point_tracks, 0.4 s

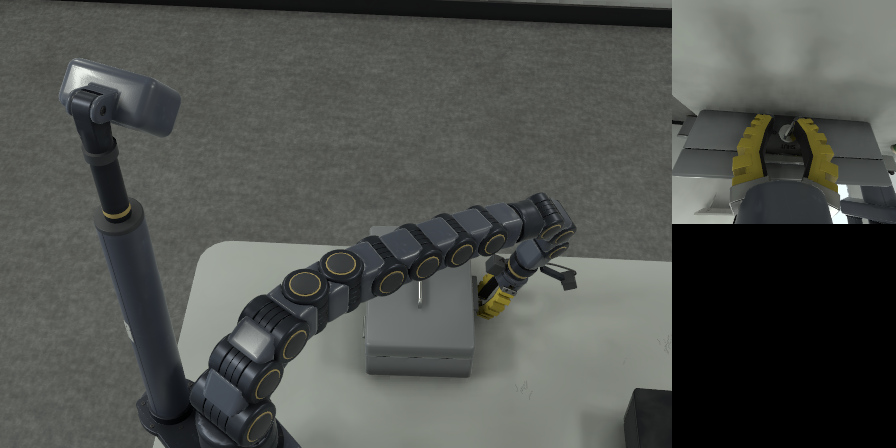R 246 125 1572, -45 59 67, -7 73 -68, 24. Camera 1277, -3 -68 -73
0: (527.3, 257.7, 1.491)
1: (484.2, 288.6, 1.587)
2: (485.3, 309.7, 1.557)

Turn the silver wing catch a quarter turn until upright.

0: (526.2, 258.3, 1.494)
1: (483.4, 289.7, 1.589)
2: (484.4, 309.5, 1.561)
